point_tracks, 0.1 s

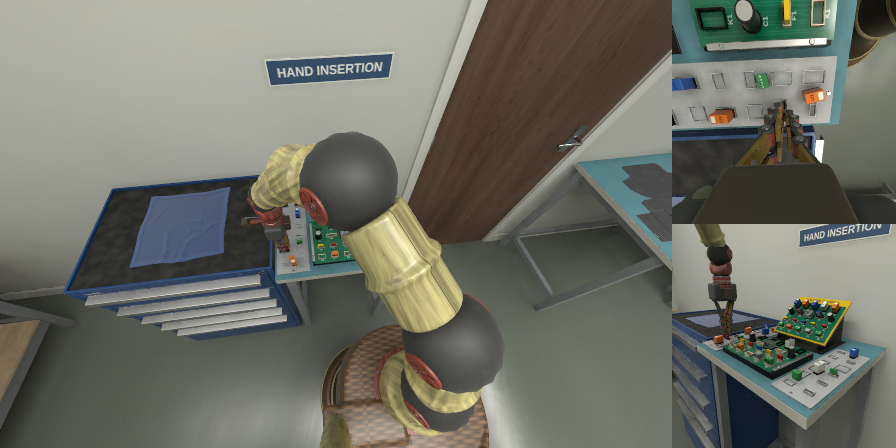R -186 80 877, 0 55 84, 13 83 -54, 3. Camera 820, 0 -55 -83
0: (275.5, 227.5, 0.777)
1: (282.1, 242.9, 0.883)
2: (282.2, 248.5, 0.871)

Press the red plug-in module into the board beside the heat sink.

0: (274.5, 224.2, 0.762)
1: (281.3, 240.6, 0.868)
2: (281.4, 245.7, 0.857)
